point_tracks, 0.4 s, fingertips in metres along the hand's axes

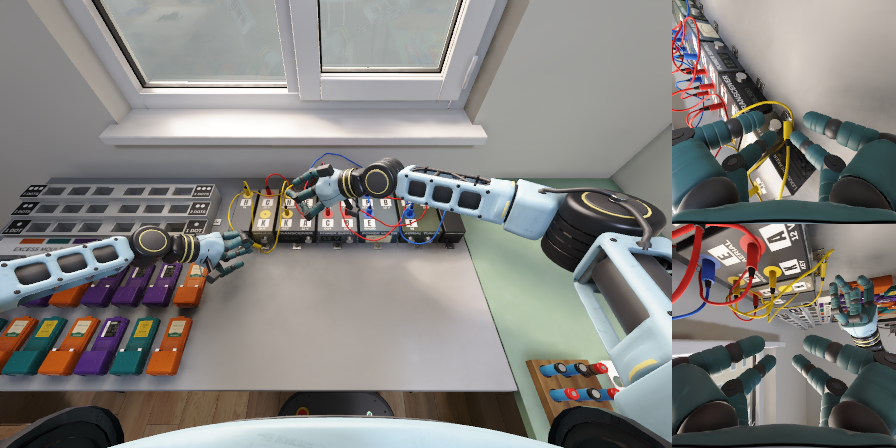R -89 -73 616, -81 6 58, -34 75 -56, 33, tips 19 -24 109, 19 25 109, -19 17 131, -19 -17 131. L -228 73 671, 63 13 77, -58 73 35, 32, tips 19 24 109, 19 -24 109, -19 -16 131, -19 15 131. Base. Head 0 53. Camera 636, 0 -60 -80
0: (339.1, 184.5, 0.547)
1: (302.3, 184.7, 0.631)
2: (292.9, 199.9, 0.602)
3 thumb: (0.019, -0.024, 0.109)
4 index: (0.019, 0.025, 0.109)
5 middle: (-0.019, 0.017, 0.131)
6 ring: (-0.019, -0.017, 0.131)
10: (199.4, 248.7, 0.579)
11: (242.5, 258.0, 0.680)
12: (251.8, 244.1, 0.662)
13 thumb: (0.019, 0.024, 0.109)
14 index: (0.019, -0.024, 0.109)
15 middle: (-0.019, -0.016, 0.131)
16 ring: (-0.019, 0.015, 0.131)
base: (0.000, 0.000, 0.000)
head: (0.001, 0.925)

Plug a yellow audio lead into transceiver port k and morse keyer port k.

0: (338.4, 185.4, 0.546)
1: (301.4, 185.4, 0.630)
2: (292.1, 200.3, 0.601)
4 index: (0.019, 0.024, 0.109)
10: (199.6, 249.0, 0.582)
11: (242.5, 258.3, 0.683)
12: (251.8, 244.4, 0.665)
